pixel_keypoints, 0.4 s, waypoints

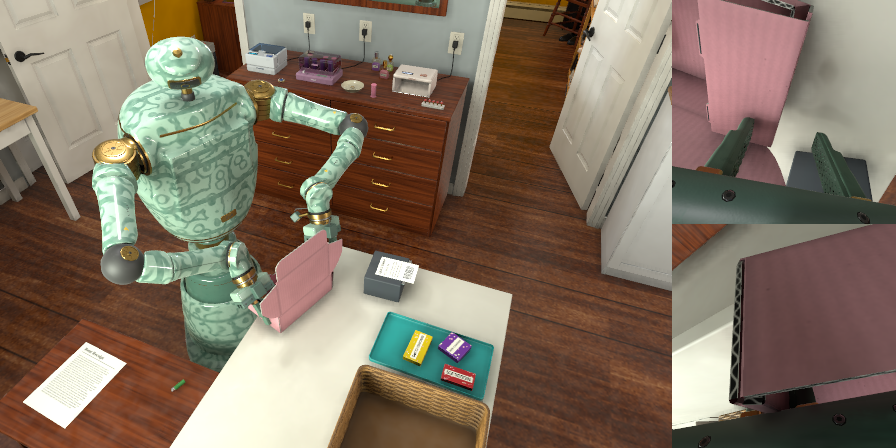R -186 265 1313, 46 86 21, 66 -49 57, 9. L -27 104 1399, 14 93 33, 64 -34 69, 61. Base. Camera 1088, -1 -75 -66

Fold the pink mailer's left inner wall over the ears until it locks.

R412587501430644502436638499 L484502511493558498478565497 B500500500
